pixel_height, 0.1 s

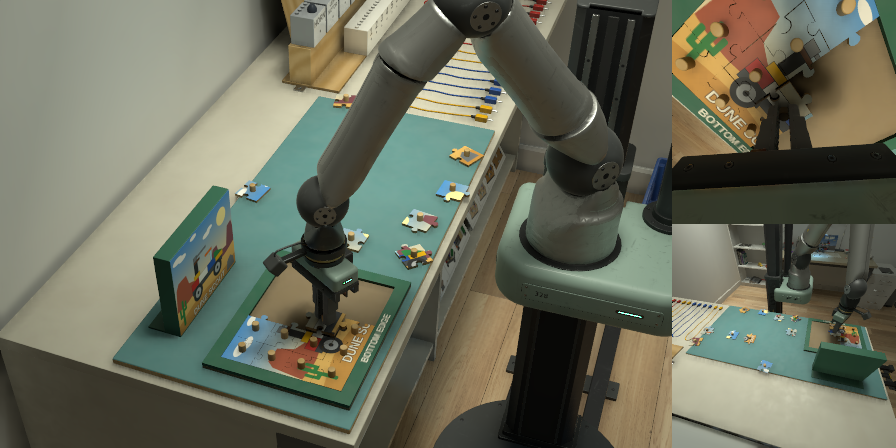R -25 1068 1133, 0 100 0, -62 0 78, 11. Camera 1115, -1 62 79, 100 1 0

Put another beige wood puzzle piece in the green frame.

R325314043500500500489
